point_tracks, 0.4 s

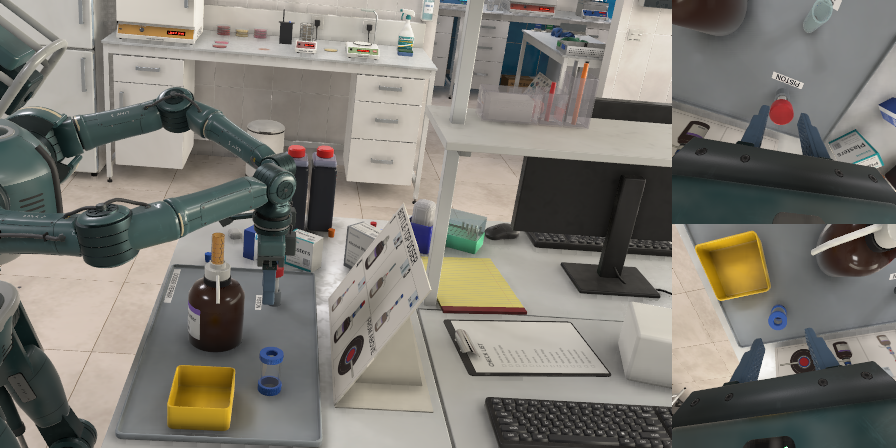R -125 120 1420, -8 92 39, -9 -40 91, 57. L -145 70 1748, -9 91 39, -18 -40 90, 41. Base. Camera 891, 9 -92 -39
0: (270.6, 228.9, 1.373)
1: (267.4, 298.3, 1.385)
2: (267.2, 278.4, 1.455)
10: (274.7, 205.1, 1.701)
11: (270.1, 247.9, 1.776)
12: (272.9, 259.7, 1.721)
base: (0.000, 0.000, 0.000)

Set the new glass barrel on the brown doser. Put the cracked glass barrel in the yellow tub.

0: (247.8, 185.8, 1.409)
1: (248.9, 253.8, 1.423)
2: (241.8, 236.4, 1.490)
10: (247.8, 201.8, 1.698)
11: (244.3, 244.9, 1.773)
12: (246.3, 256.6, 1.718)
